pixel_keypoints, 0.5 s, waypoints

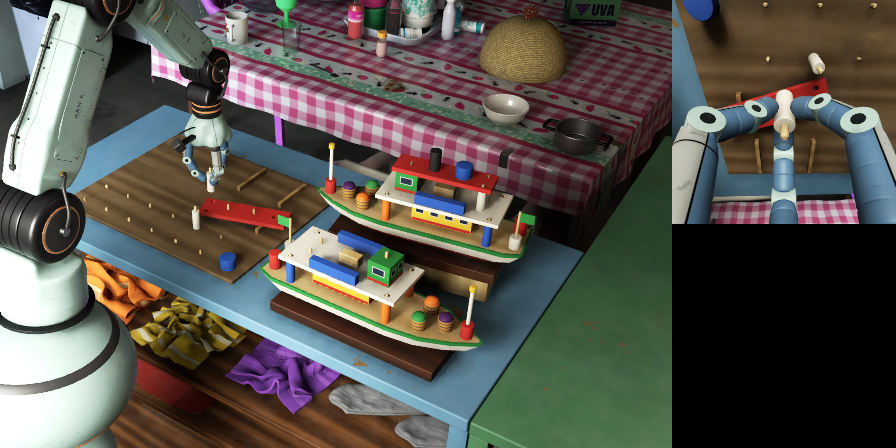R -260 -100 1818, -4 81 58, -45 -53 72, 12, tips 0 -14 146, 12 7 146, -12 6 146. Base. Camera 1124, 3 -82 -57

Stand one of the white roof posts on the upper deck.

R440355423444440427439432423t500507497i491495495m509495495 B500500500
